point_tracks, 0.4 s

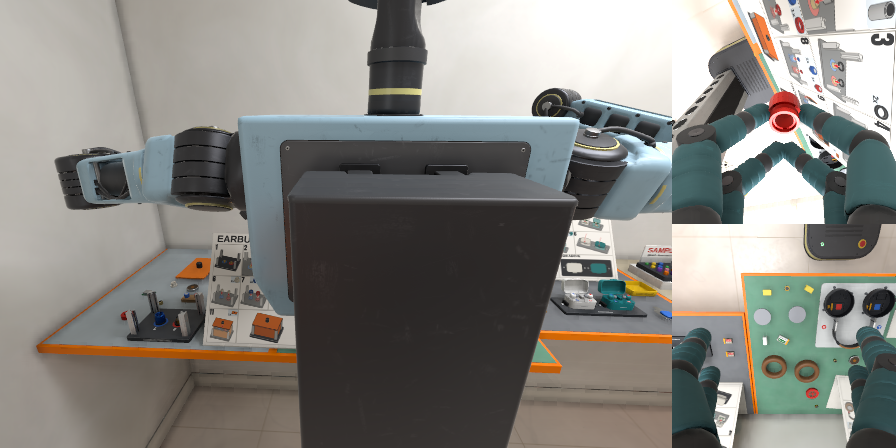R 436 -26 685, -1 94 34, -100 -2 3, 112, tips 19 -66 131, 19 66 131, -19 66 131, -19 -66 131. L -137 76 766, 19 95 25, 42 -31 85, 19, tips 18 18 131, 19 -18 130, -19 -5 130, -19 5 130. Base. Camera 590, 0 -94 -35
0: (543.4, 156.8, 0.644)
1: (560.8, 211.8, 0.683)
2: (500.6, 210.9, 0.687)
3: (0.019, -0.066, 0.131)
4: (0.019, 0.066, 0.131)
5: (-0.019, 0.066, 0.131)
6: (-0.019, -0.066, 0.131)
10: (268.6, 207.3, 0.736)
11: (284.5, 250.6, 0.783)
12: (275.5, 256.8, 0.750)
13: (0.018, 0.018, 0.131)
14: (0.019, -0.018, 0.130)
15: (-0.019, -0.005, 0.130)
16: (-0.019, 0.005, 0.130)
base: (0.000, 0.000, 0.000)

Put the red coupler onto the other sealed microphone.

0: (543.3, 156.8, 0.644)
1: (560.8, 211.7, 0.683)
2: (500.6, 210.9, 0.687)
10: (212.1, 200.9, 0.745)
11: (229.1, 243.4, 0.797)
12: (226.5, 247.2, 0.774)
13: (0.018, 0.004, 0.126)
14: (0.019, 0.005, 0.120)
15: (-0.019, 0.017, 0.117)
16: (-0.019, -0.017, 0.117)
